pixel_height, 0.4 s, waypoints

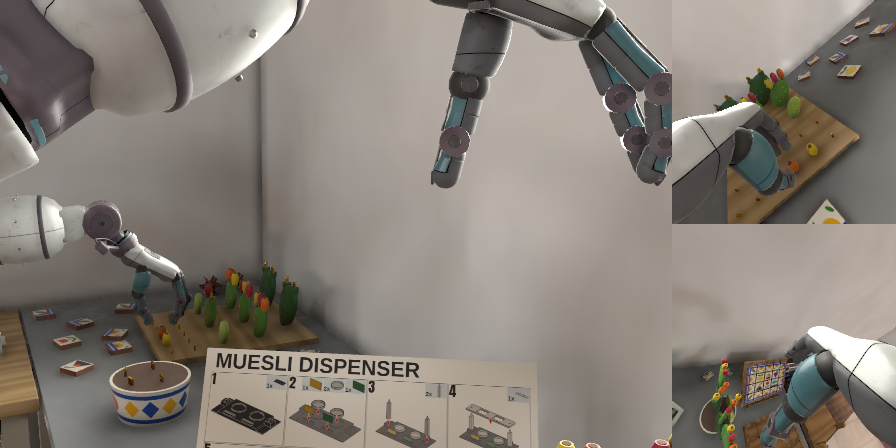R 153 68 551, 10 99 -3, 95 -10 -28, 119, tips 21 -14 152, 30 130 154, 6 130 155. L -390 560 1618, 0 100 1, -97 0 -25, 33, tips 21 -31 153, 34 -84 154, 9 -84 154. Camera 629, 0 21 98, 100 -1 0

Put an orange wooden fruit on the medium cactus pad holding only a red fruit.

R542160560t500500500i500500500m500500500 L160315067500500500501t500501500i500500500m500500500
